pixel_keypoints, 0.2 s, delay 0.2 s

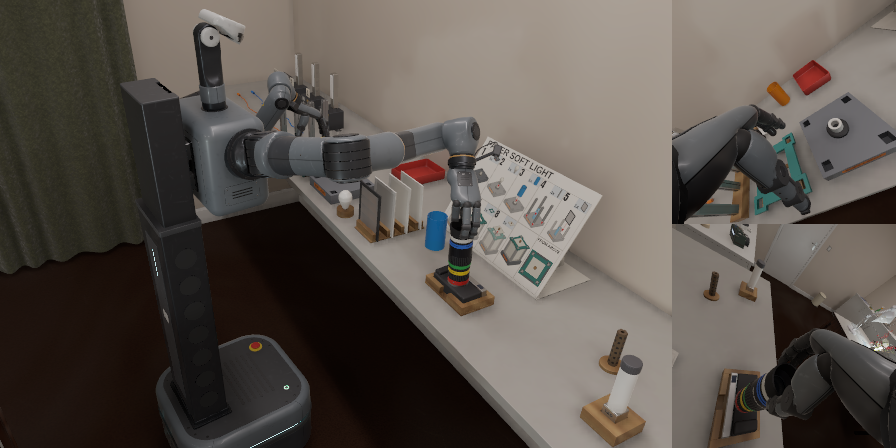R 310 5 1356, 0 85 52, -5 52 -85, 52, tips 16 12 124, 26 77 124, 6 83 125, -14 42 56. L -83 -292 1933, 0 86 51, -84 28 -47, 96, tips 17 13 122, 29 -106 123, 6 -107 125, -18 -107 121. Base. Camera 902, 0 -86 -51

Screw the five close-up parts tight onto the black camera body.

R633435501620488504634516496t500494500i501511500m500505500r500499506 L474320500 B500500500
